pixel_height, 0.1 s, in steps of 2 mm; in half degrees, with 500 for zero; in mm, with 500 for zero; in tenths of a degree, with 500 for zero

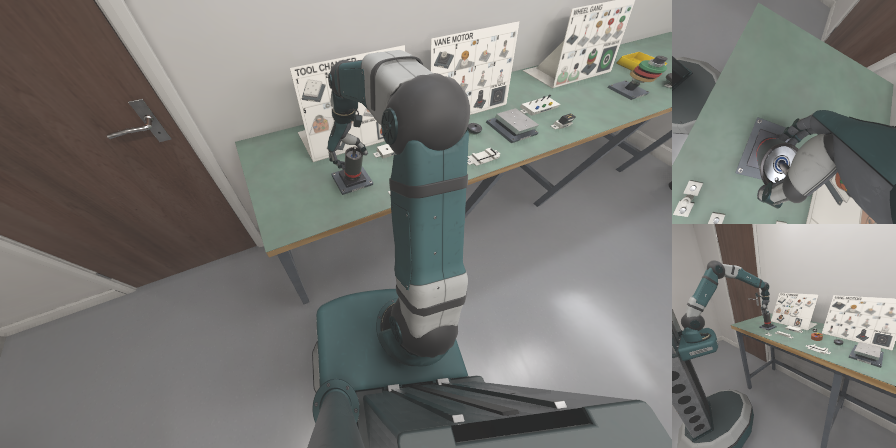R 55 520 569, 60 80 0, -80 60 -1, 70, tips 15 5 124, 24 89 125, 6 90 125. Base. Camera 1483, 0 85 52, 100 0 0

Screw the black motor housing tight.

R352157481501558500485t501519499i499492500m500492499 B500500500
